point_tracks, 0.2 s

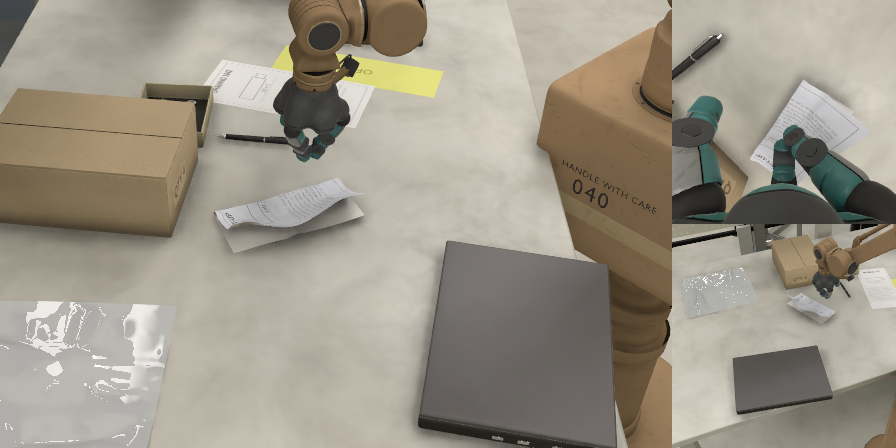R -41 -116 1452, -8 72 69, 44 65 -62, 44, tips 0 -77 120, 9 5 120, -9 5 119. Camera 910, 4 -78 -62
0: (312.5, 80.0, 1.368)
1: (298.4, 132.9, 1.472)
2: (316.4, 158.7, 1.432)
3: (0.000, -0.077, 0.120)
4: (0.009, 0.005, 0.120)
5: (-0.009, 0.005, 0.119)

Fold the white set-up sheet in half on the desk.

0: (302.0, 71.5, 1.345)
1: (288.4, 126.1, 1.448)
2: (306.0, 151.7, 1.409)
4: (0.010, 0.005, 0.120)
5: (-0.010, 0.006, 0.120)
